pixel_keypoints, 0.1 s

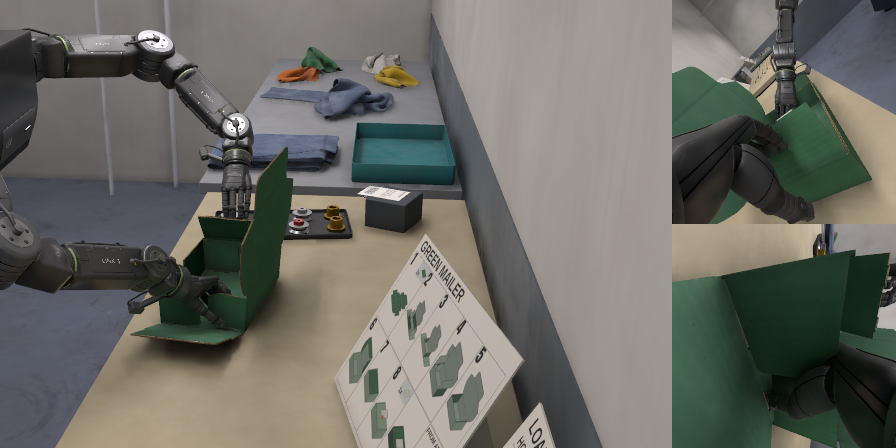R -220 185 1667, 63 76 17, 18 -35 92, 0, tips 12 32 105, 16 43 105, 3 42 103, -11 40 101, -23 41 91. L -228 -12 1875, -1 98 19, -5 -19 98, 64, tips 12 0 105, 17 -74 106, 3 -79 105, -11 -79 102, -23 -80 90. Base. Camera 787, 2 -93 -36

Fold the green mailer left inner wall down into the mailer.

R345575501384647500387640500t503520492i501490495m501496498r501497499l500500500 L391433487396506493389523490t500500500i501494500m500500500r500500501l500500500 B500500500
